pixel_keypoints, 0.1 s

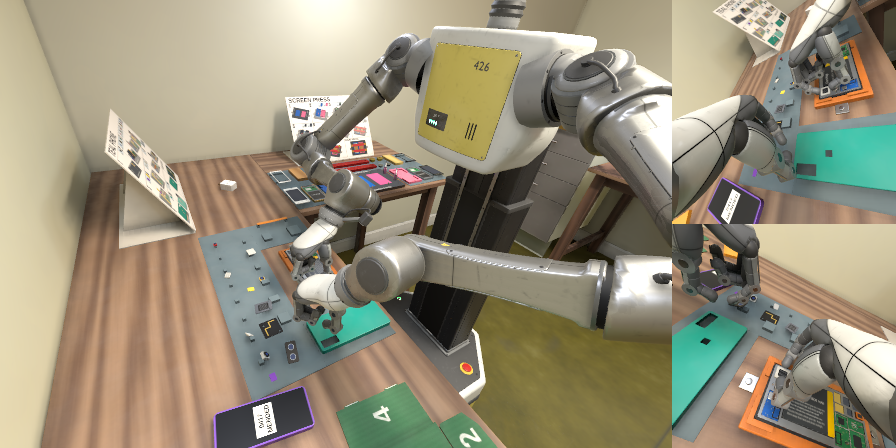R -52 138 723, 5 92 39, -89 22 -41, 7, tips 17 34 122, 19 67 124, 7 48 74, -11 44 66. L -31 189 584, -8 84 54, 86 33 -39, 2, tips 17 -37 122, 19 -65 124, 7 -47 80, -11 -44 71. Base. Camera 528, 7 -84 -54

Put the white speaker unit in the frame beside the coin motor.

R473514496483580498471586494t500499501i500501500m500500500r500500500 L486576500487649502479643498t500500500i500500500m500500500r500500500 B500500500
